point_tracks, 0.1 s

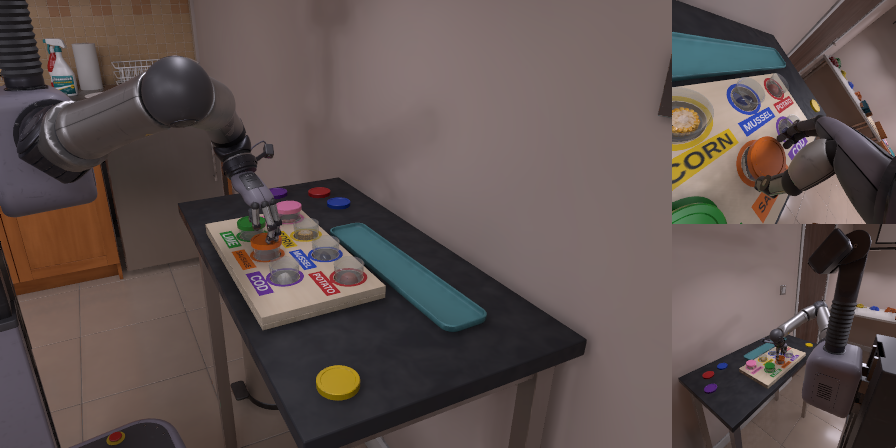R -134 14 987, 3 91 41, 57 32 -75, 50, tips 13 4 104, 20 67 105, 5 67 105, -8 34 54. Base. Camera 1336, -2 -92 -40
0: (258.3, 170.0, 0.938)
1: (255.5, 224.5, 1.014)
2: (272.9, 236.9, 0.961)
3: (0.013, 0.004, 0.104)
4: (0.020, 0.067, 0.105)
5: (0.005, 0.067, 0.105)
6: (-0.008, 0.034, 0.054)
base: (0.000, 0.000, 0.000)

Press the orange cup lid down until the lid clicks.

0: (259.9, 168.3, 0.939)
1: (256.3, 223.6, 1.012)
2: (272.8, 235.2, 0.961)
3: (0.013, 0.011, 0.104)
4: (0.019, 0.068, 0.105)
5: (0.005, 0.068, 0.105)
6: (-0.008, 0.034, 0.056)
